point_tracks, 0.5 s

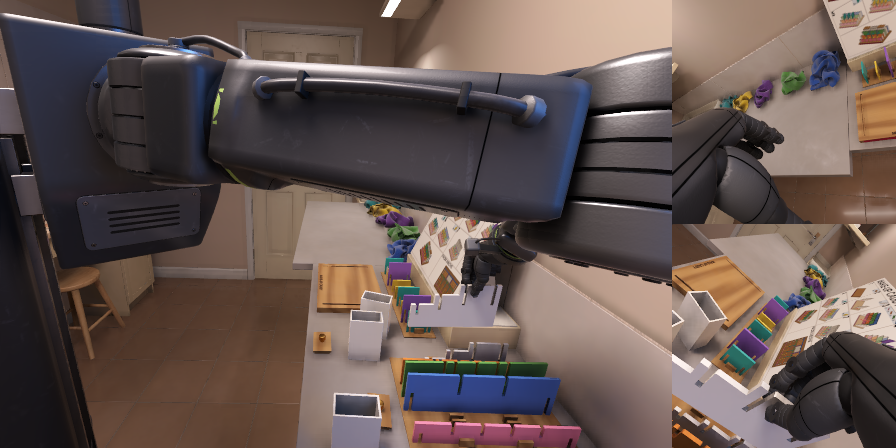R 246 117 581, -3 92 40, 0 -40 92, 0, tips 13 33 104, 22 44 105, 5 46 105, -8 35 47, -18 36 42. L -261 -229 952, -5 95 30, -79 15 -59, 81, tips 13 10 103, 18 -89 104, 3 -89 105, -11 -90 102, -24 -88 86. Base. Camera 497, 4 -95 -30
0: (487.0, 227.1, 0.533)
1: (474.5, 291.5, 0.572)
2: (470.2, 285.0, 0.590)
3: (0.013, 0.033, 0.104)
4: (0.022, 0.044, 0.105)
5: (0.005, 0.046, 0.105)
6: (-0.008, 0.035, 0.047)
7: (-0.018, 0.036, 0.042)
10: (244.4, 101.3, 0.916)
11: (229.1, 145.0, 0.922)
12: (261.9, 144.8, 0.981)
13: (0.013, 0.010, 0.103)
14: (0.018, -0.089, 0.104)
15: (0.003, -0.089, 0.105)
16: (-0.011, -0.090, 0.102)
17: (-0.024, -0.088, 0.086)
base: (0.000, 0.000, 0.000)

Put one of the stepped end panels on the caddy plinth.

0: (426.0, 203.4, 0.643)
1: (418.6, 259.0, 0.680)
2: (416.2, 254.5, 0.699)
3: (0.019, 0.064, 0.087)
4: (0.015, 0.028, 0.096)
5: (0.004, 0.030, 0.096)
6: (-0.009, 0.036, 0.047)
10: (244.4, 101.4, 0.916)
11: (229.0, 145.0, 0.922)
12: (261.9, 144.8, 0.982)
